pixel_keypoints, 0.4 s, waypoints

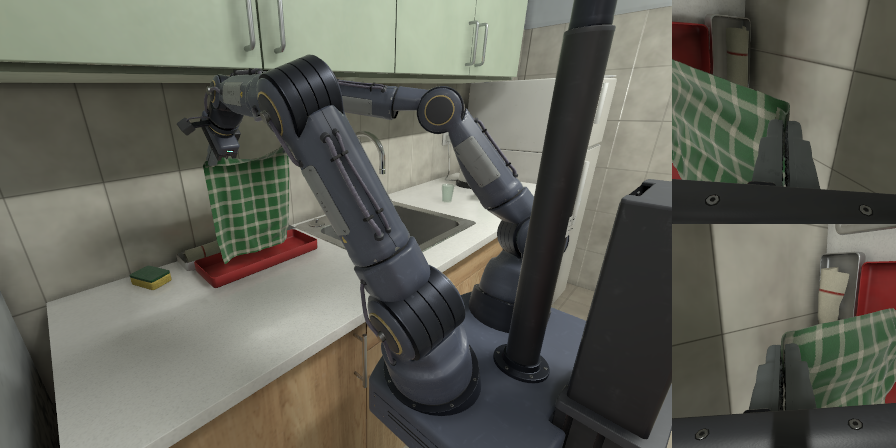R -151 -229 984, -41 43 80, 54 83 -17, 2. L -320 -167 847, -47 45 76, -48 -85 22, 2. Base. Camera 480, -4 -93 -36

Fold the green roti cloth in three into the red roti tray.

R449356561436389554438394556 L375370569365406562368414564 B500500500
